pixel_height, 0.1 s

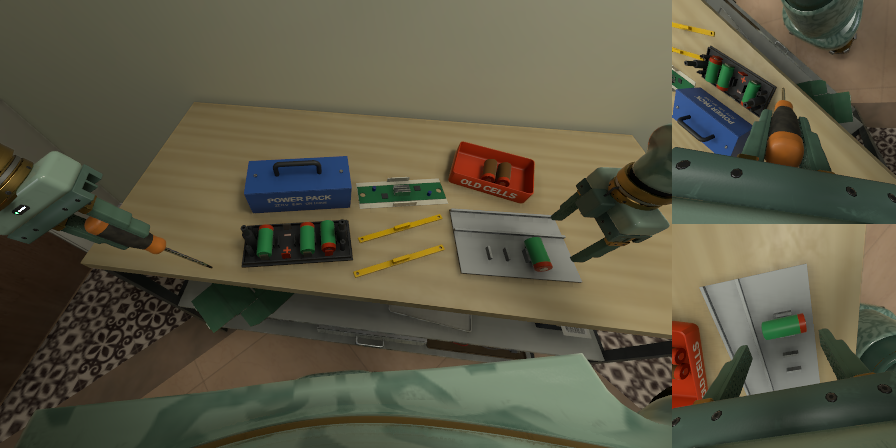R 434 416 242, 0 100 0, -5 0 -100, 79. L -297 323 189, 41 91 4, -87 41 -29, 29. Base. Camera 521, 0 84 54, 100 0 0

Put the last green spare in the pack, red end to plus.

R569234105500500500500 L120254188506523518471 B500500500
